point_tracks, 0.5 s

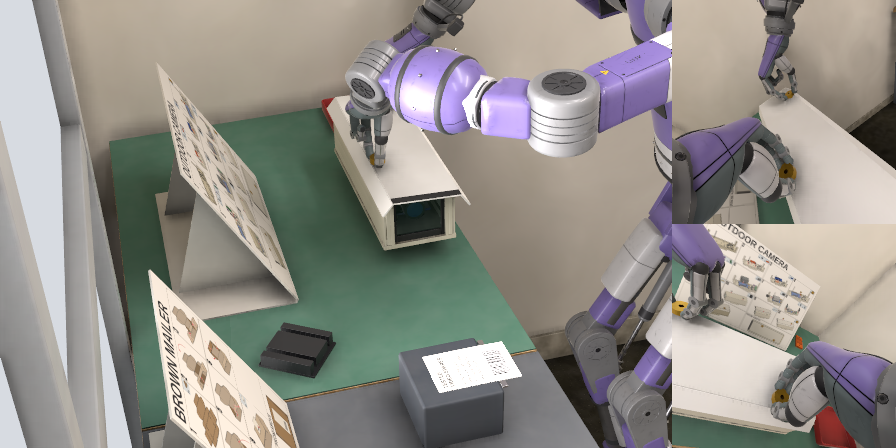R 112 -225 1917, 7 85 53, -100 3 8, 17, tips 16 30 124, 24 61 125, 6 63 125, -10 40 63. L 68 -113 1744, 7 85 53, 17 51 -84, 17, tips 15 -31 124, 25 -63 126, 6 -64 125, -10 -40 63. Base. Camera 959, -6 -85 -53
0: (394.3, 35.2, 1.853)
1: (407.5, 97.3, 1.915)
2: (386.8, 98.2, 1.918)
3: (0.016, 0.030, 0.124)
4: (0.024, 0.061, 0.125)
5: (0.006, 0.063, 0.125)
6: (-0.010, 0.040, 0.063)
10: (372.6, 86.9, 1.681)
11: (378.6, 159.3, 1.728)
12: (373.9, 148.9, 1.760)
13: (0.015, -0.031, 0.124)
14: (0.025, -0.063, 0.126)
15: (0.006, -0.064, 0.125)
16: (-0.010, -0.040, 0.063)
base: (0.000, 0.000, 0.000)

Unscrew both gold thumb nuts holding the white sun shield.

0: (395.0, 35.1, 1.854)
1: (401.3, 95.5, 1.924)
2: (393.6, 99.9, 1.911)
3: (0.016, 0.043, 0.120)
4: (0.022, 0.053, 0.123)
5: (0.006, 0.057, 0.123)
6: (-0.010, 0.041, 0.058)
10: (372.7, 86.9, 1.681)
11: (382.7, 154.9, 1.740)
12: (370.4, 152.6, 1.750)
13: (0.017, -0.044, 0.120)
14: (0.023, -0.054, 0.123)
15: (0.006, -0.059, 0.123)
16: (-0.010, -0.040, 0.058)
